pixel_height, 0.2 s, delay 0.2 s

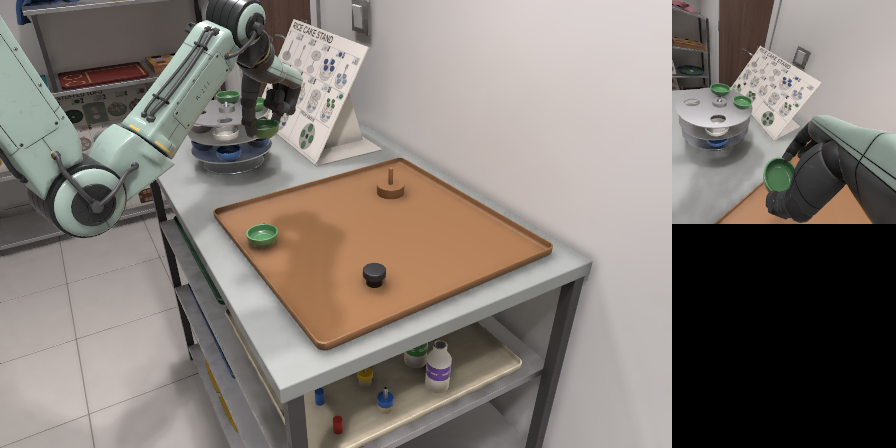R -150 367 1005, -21 97 14, 56 0 83, 32, tips 20 21 148, 19 91 150, 8 54 76, -13 51 68. Base. Camera 562, -2 51 86, 100 3 0

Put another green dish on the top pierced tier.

R238108195501500500485t502518497i502482497m500499501r500500500 B500500500
